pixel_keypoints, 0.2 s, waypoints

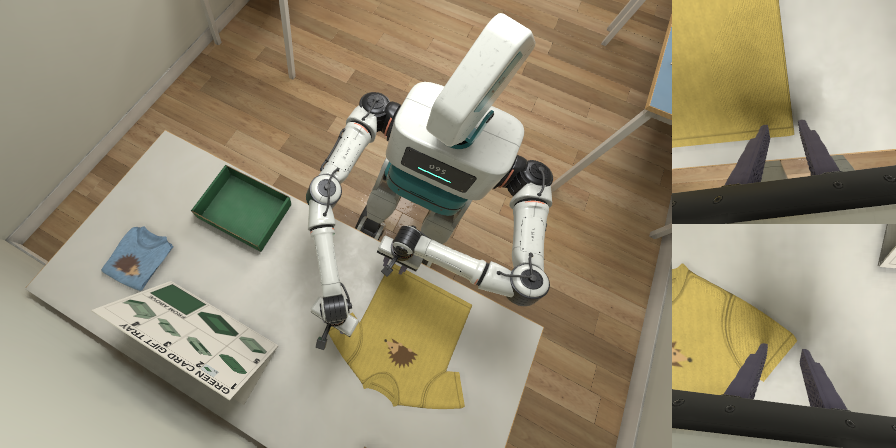R -4 313 1119, 0 41 91, -85 -48 21, 50. L 193 141 1192, 1 38 92, -88 -43 19, 44. Base. Camera 1196, 3 -36 -93

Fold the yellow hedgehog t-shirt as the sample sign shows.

R498639526507658523488641524 L560548523547558521563571521 B500500500
